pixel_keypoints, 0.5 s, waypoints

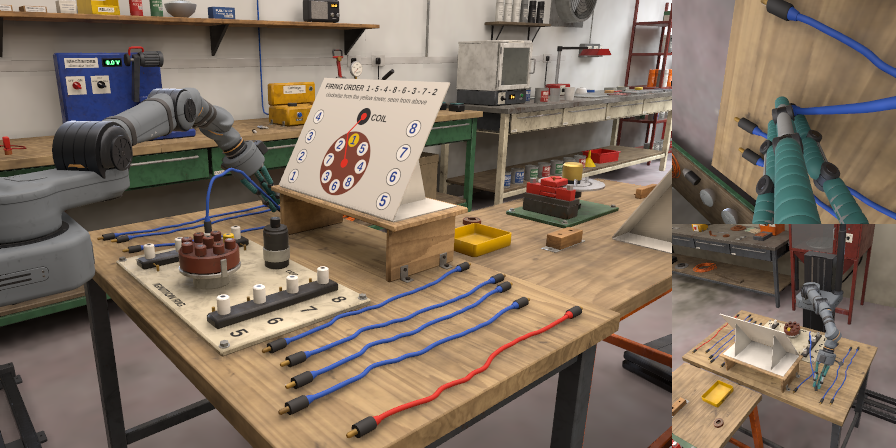R -172 -59 1615, 48 70 53, 19 51 -84, 20. Base. Camera 446, -1 -96 -29

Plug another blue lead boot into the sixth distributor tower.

R416403493440446488440451498
